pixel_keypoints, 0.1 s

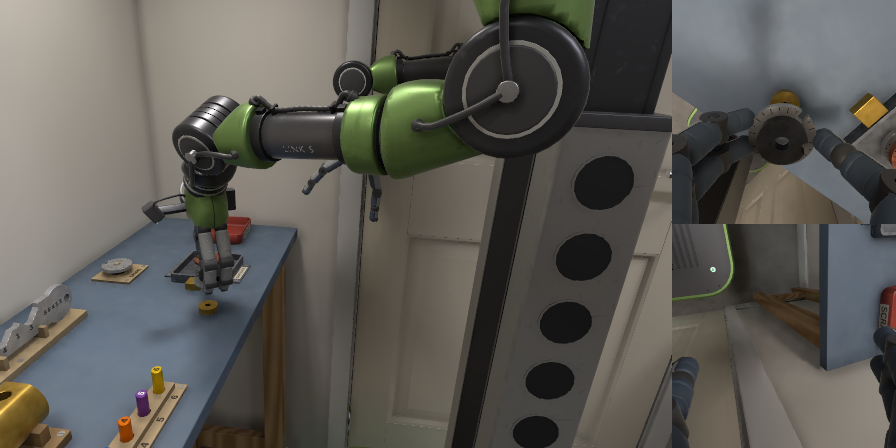R 12 -48 891, -39 85 36, -92 -39 -5, 126, tips 0 -75 146, 12 74 147, -12 74 147. L -192 77 665, -4 93 36, -49 -33 81, 43, tips 0 30 145, 12 -30 146, -12 -30 147. Base. Camera 385, 4 -93 -36

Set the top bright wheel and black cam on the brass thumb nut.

R528384500i500500500m500500500 L367494515368592505375613524t500492498i500507499m500506499
